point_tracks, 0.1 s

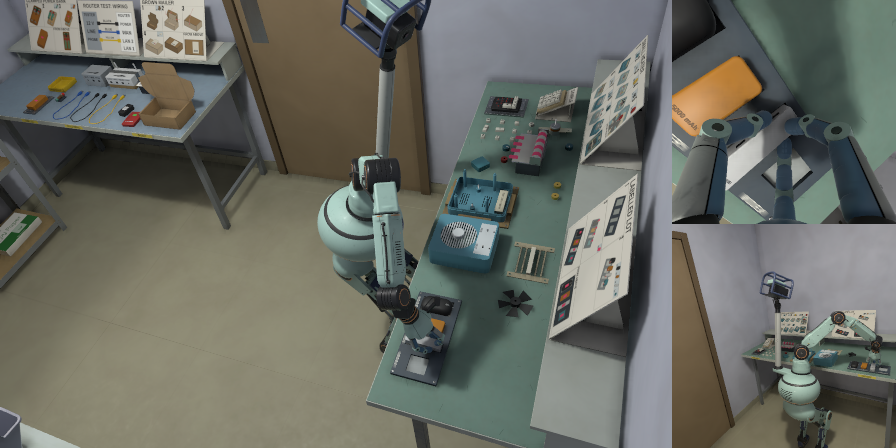R 299 362 1737, 55 62 56, 4 64 -76, 22, tips 0 -24 146, 8 5 142, -19 12 146. Base. Camera 1569, -18 -68 -71
0: (414.5, 320.9, 1.670)
1: (431.7, 336.3, 1.753)
2: (434.1, 347.2, 1.721)
3: (0.000, -0.024, 0.146)
4: (0.008, 0.005, 0.142)
5: (-0.019, 0.012, 0.146)
base: (0.000, 0.000, 0.000)

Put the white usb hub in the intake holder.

0: (415.0, 322.4, 1.671)
1: (432.7, 339.7, 1.748)
2: (434.2, 346.8, 1.727)
3: (0.000, -0.015, 0.143)
4: (0.008, 0.005, 0.141)
5: (-0.011, -0.001, 0.141)
